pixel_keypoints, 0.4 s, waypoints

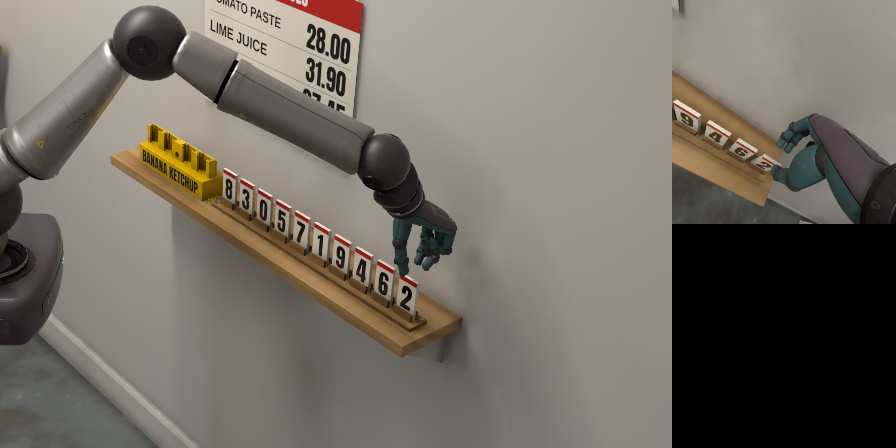R 120 61 1578, -8 88 47, 74 -26 62, 26, tips 15 26 124, 24 67 125, 6 67 125, -10 40 66, -22 39 59. Camera 1737, 8 -88 -47

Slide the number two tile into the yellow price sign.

R583468505566576507582565503t500506500i500496500m500495500r500500500l500500499
